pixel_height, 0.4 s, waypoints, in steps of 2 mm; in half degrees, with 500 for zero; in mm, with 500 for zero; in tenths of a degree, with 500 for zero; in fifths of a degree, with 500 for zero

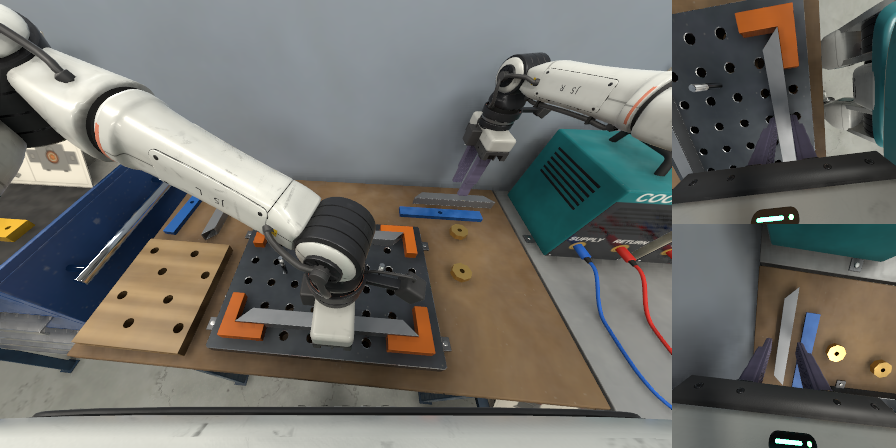R 339 396 472, 0 100 1, -9 1 -100, 45. L 0 425 123, 0 100 1, -8 1 -100, 25. Base. Head 0 50. Camera 1316, 0 77 64, 100 0 0

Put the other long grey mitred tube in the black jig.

R460183461 L335323445500500501510 B500500500
